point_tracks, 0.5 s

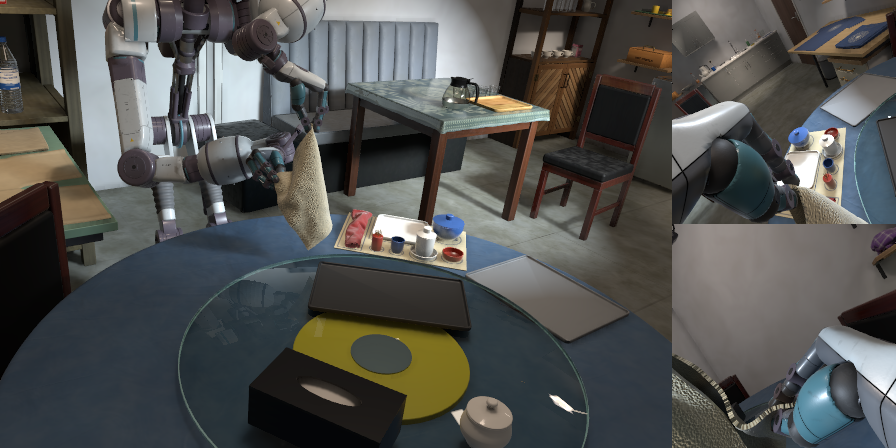R -163 -116 1565, 39 66 -64, -78 -13 -61, 0, tips 22 47 154, 32 65 156, 6 56 152. L -60 -255 1491, 8 90 44, -93 22 -30, 0, tips 21 -47 154, 32 -64 155, 6 -60 154. Base. Camera 794, 9 -90 -43
0: (260.6, 153.7, 1.641)
1: (277.4, 180.5, 1.571)
2: (271.1, 179.2, 1.559)
3: (0.022, 0.047, 0.154)
4: (0.032, 0.065, 0.156)
5: (0.006, 0.056, 0.152)
10: (306.8, 76.7, 1.439)
11: (307.8, 124.4, 1.488)
12: (315.1, 123.1, 1.494)
13: (0.021, -0.047, 0.154)
14: (0.032, -0.064, 0.155)
15: (0.006, -0.060, 0.154)
base: (0.000, 0.000, 0.000)

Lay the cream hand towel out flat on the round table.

0: (252.8, 150.5, 1.621)
1: (272.0, 178.5, 1.558)
2: (266.2, 176.8, 1.543)
3: (0.024, 0.071, 0.145)
4: (0.029, 0.048, 0.149)
5: (0.007, 0.054, 0.151)
10: (305.0, 77.3, 1.448)
11: (307.8, 125.0, 1.495)
12: (315.5, 123.8, 1.496)
13: (0.024, -0.073, 0.144)
14: (0.029, -0.048, 0.148)
15: (0.007, -0.054, 0.150)
